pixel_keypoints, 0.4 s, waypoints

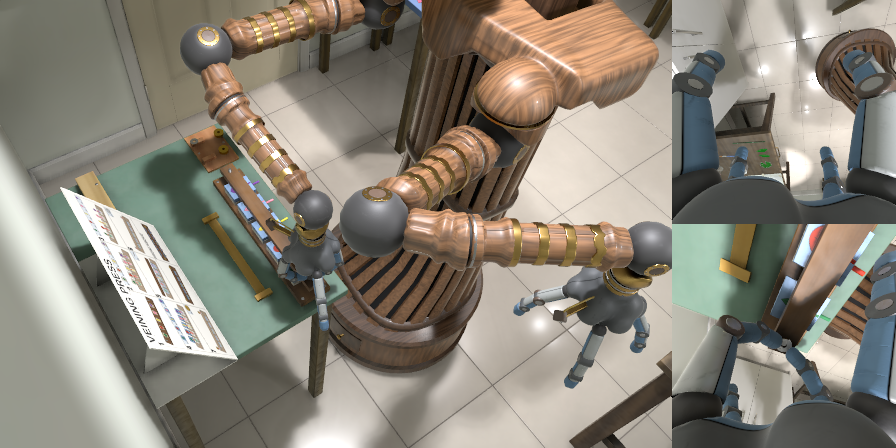R -63 128 1492, -6 56 83, 97 -18 19, 15, tips 0 -17 163, 137 0 165, 0 17 163, -137 0 164. L 456 194 1154, -5 56 83, -95 -29 13, 195, tips 0 110 179, 110 0 179, 0 -110 179, -110 0 179. Camera 1383, 6 -56 -83

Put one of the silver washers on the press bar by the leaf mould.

R475540504468581504478577503t500501499i500500500m500498499r500500500 L766608500683624500797679500
